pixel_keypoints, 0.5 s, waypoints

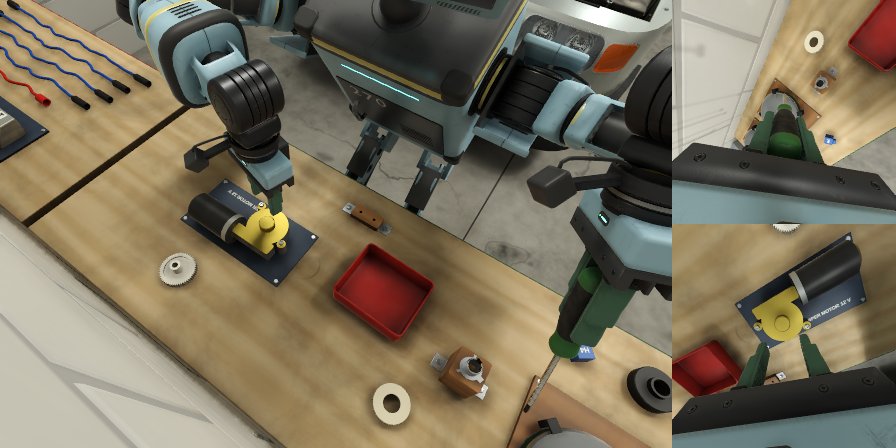R -118 -45 634, -4 53 85, -64 -67 39, 43. L 239 92 366, -11 86 49, 23 -46 86, 29. Base. Camera 1494, 3 -53 -85

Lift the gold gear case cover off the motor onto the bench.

R421434593440512581421478578 L803478500738629467744650535 B500500500
